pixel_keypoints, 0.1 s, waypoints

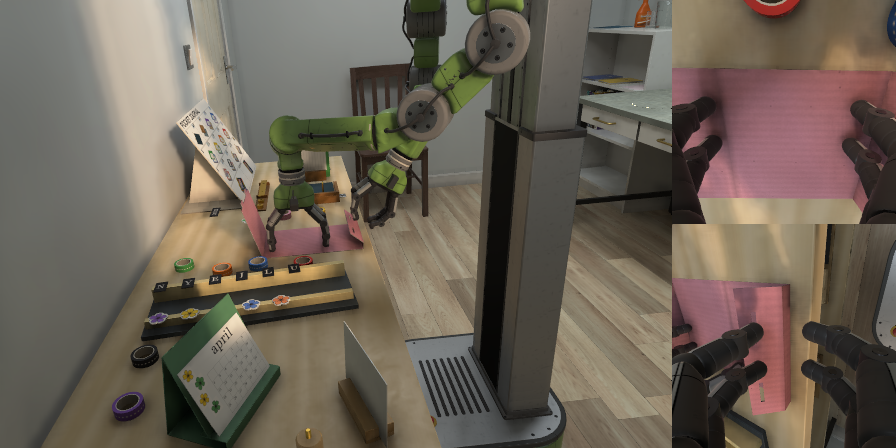R 70 -18 1191, -48 82 31, 87 42 26, 31, tips 19 -24 147, 18 23 146, -18 23 146, -18 -24 146. L -89 40 1147, 6 91 40, -100 9 -4, 109, tips 18 62 147, 18 -63 146, -18 -64 146, -18 62 146. Base. Camera 503, -7 -91 -40

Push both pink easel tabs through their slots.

R542409490515472496538481494t500497500i500505500m500504500r500496500 L458459503438532503489526503t500500500i500502501m500503501r500500500 B500500500
